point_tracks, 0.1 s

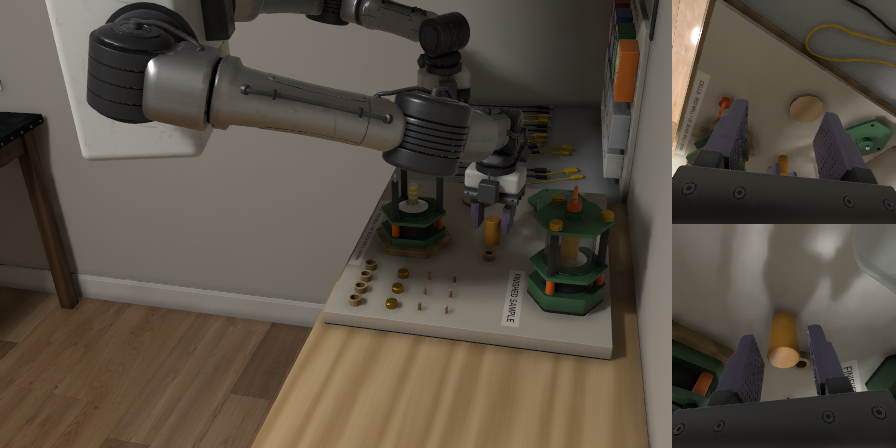R 280 -6 1337, 5 88 48, 89 18 -43, 42. L 214 -207 1498, 6 88 48, 100 -9 4, 61. Base. Camera 728, -6 -87 -48
0: (495.3, 158.1, 1.280)
1: (475.1, 216.8, 1.350)
2: (509.2, 223.0, 1.324)
10: (442.8, 60.5, 1.440)
11: (462.2, 117.6, 1.499)
12: (422.1, 121.0, 1.496)
base: (0.000, 0.000, 0.000)

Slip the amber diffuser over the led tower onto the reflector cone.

0: (495.4, 158.4, 1.279)
1: (480.6, 218.1, 1.345)
2: (503.7, 222.3, 1.327)
10: (442.7, 60.6, 1.440)
11: (462.1, 117.7, 1.499)
12: (422.0, 121.1, 1.496)
